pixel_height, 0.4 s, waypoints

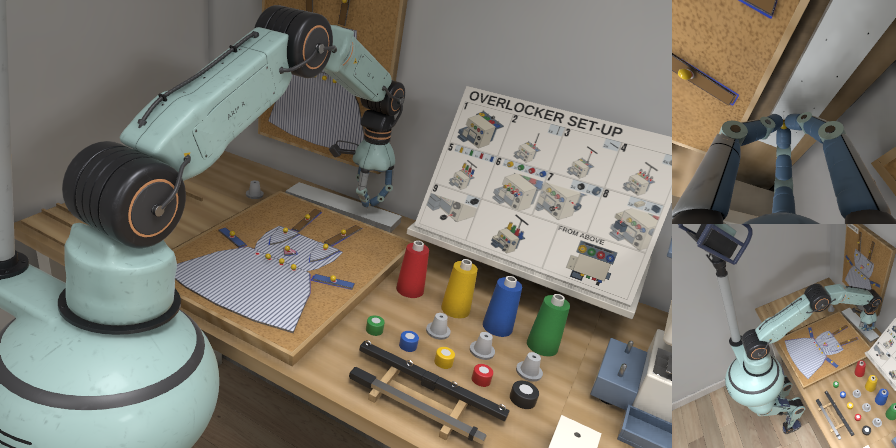R 135 629 1245, 0 100 -1, 52 1 85, 5, tips 0 -10 146, 9 5 146, -9 5 146. Base. Camera 668, 5 49 87, 100 -9 0

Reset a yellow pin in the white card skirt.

R368196046500500500495t500508496i489494493m511495494 B500500500
